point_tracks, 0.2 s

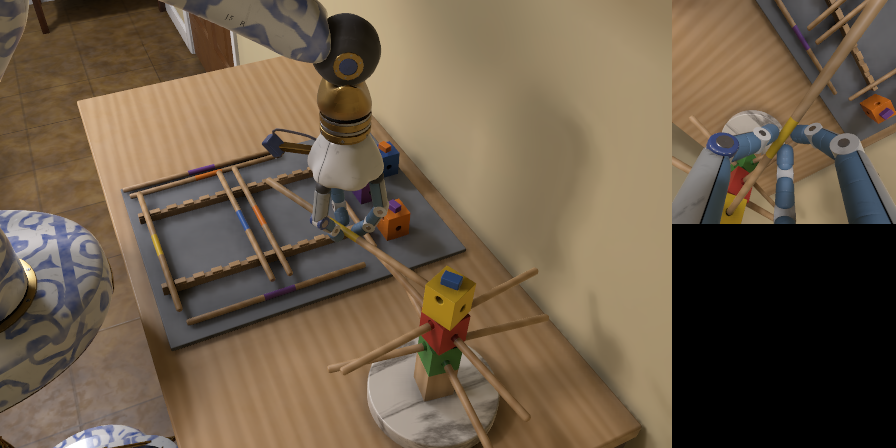R 12 2 863, 1 74 68, 69 -49 53, 14, tips 0 -14 147, 12 9 146, -13 9 147. Base. Camera 807, 0 -73 -68
0: (344.4, 150.3, 0.782)
1: (335.2, 231.2, 0.854)
2: (353.0, 218.2, 0.873)
3: (0.000, -0.014, 0.147)
4: (0.012, 0.009, 0.146)
5: (-0.013, 0.009, 0.147)
base: (0.000, 0.000, 0.000)

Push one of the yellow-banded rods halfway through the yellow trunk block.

0: (347.7, 152.6, 0.781)
1: (339.1, 233.0, 0.853)
2: (355.6, 220.9, 0.870)
3: (0.000, -0.012, 0.146)
4: (0.012, 0.008, 0.146)
5: (-0.013, 0.008, 0.147)
